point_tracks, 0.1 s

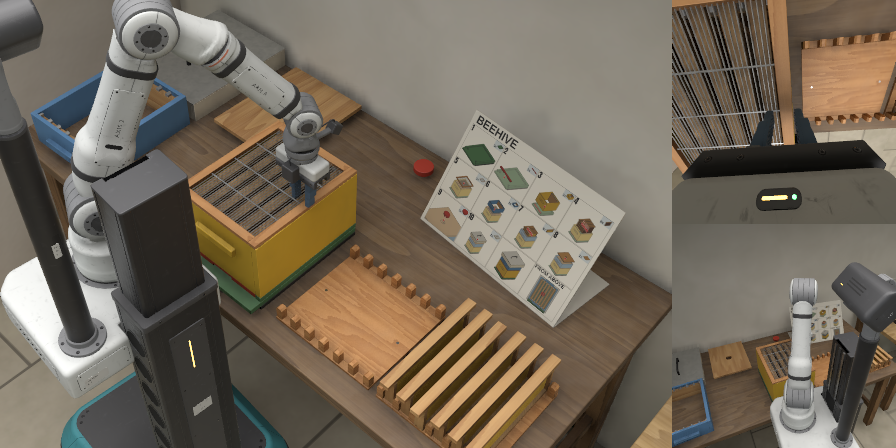R -69 -59 1863, -1 67 74, 73 51 -45, 29. Base. Camera 1552, 0 -68 -73
0: (301.4, 153.6, 1.774)
1: (294.0, 189.4, 1.874)
2: (310.4, 201.0, 1.852)
base: (0.000, 0.000, 0.000)

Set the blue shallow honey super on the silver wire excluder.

0: (286.8, 140.6, 1.786)
1: (279.1, 176.1, 1.888)
2: (297.6, 189.0, 1.863)
